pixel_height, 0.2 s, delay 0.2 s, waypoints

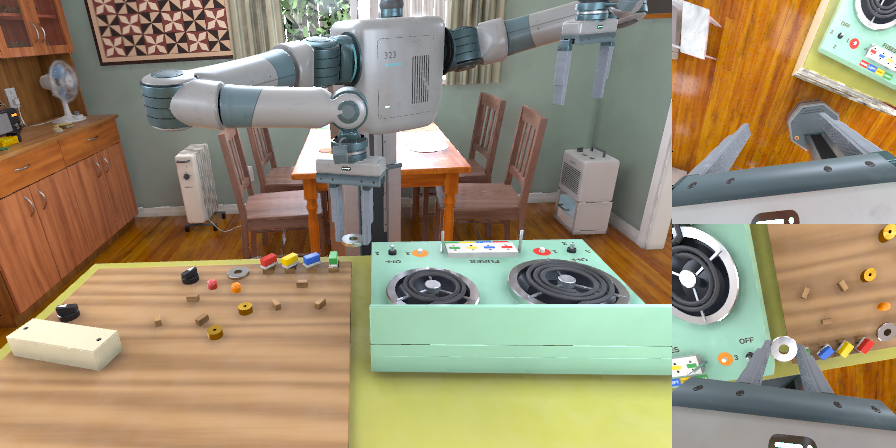R 14 392 827, 0 100 0, -93 0 36, 47. L 573 178 1095, 0 100 0, -89 0 -46, 128. Base. Camera 507, -2 40 92, 100 5 0

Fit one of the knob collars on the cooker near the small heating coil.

R390233109500502499490 L578095330500500500500 B500499500
